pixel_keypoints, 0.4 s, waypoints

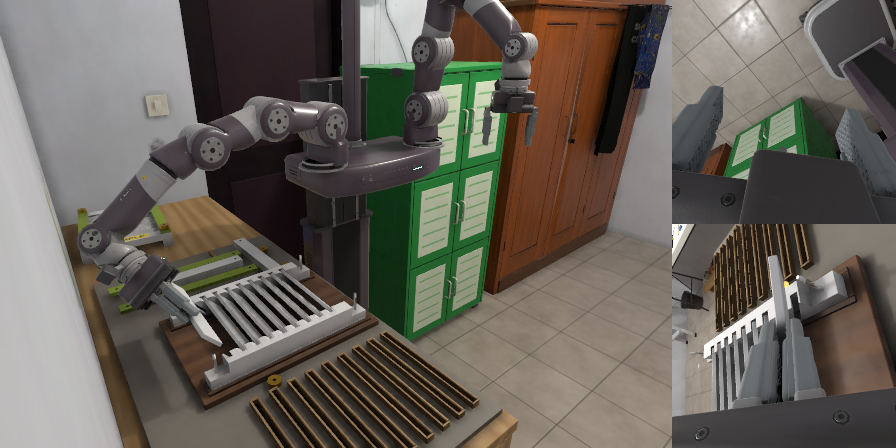R -275 168 775, 79 60 -12, -61 78 -15, 7. L 446 -219 1086, 2 92 39, -99 -5 16, 94. Base. Camera 592, -2 -92 -39

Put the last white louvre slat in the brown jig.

R311591516361643516355656518 L675303500 B500500500
